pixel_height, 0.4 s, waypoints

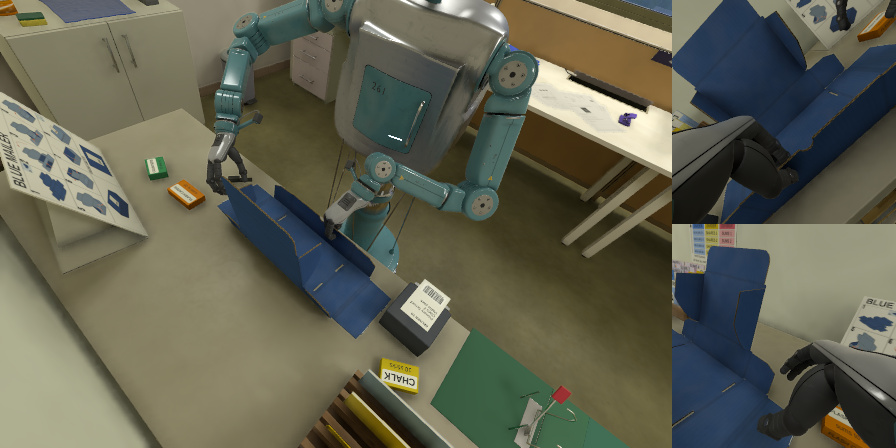R -193 634 629, 37 85 -38, -50 -17 -85, 65, tips 15 7 124, 21 87 125, 4 87 125. L 87 671 517, -7 100 -6, 68 9 72, 0, tips 15 -35 123, 21 -46 124, 5 -47 123. Base. Camera 728, 11 77 63, 99 -15 0

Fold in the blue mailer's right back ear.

R229206072508499527501t500499500i500500500m500500500 L330234045501500499500t505466482i497524486m500510494 B500500500
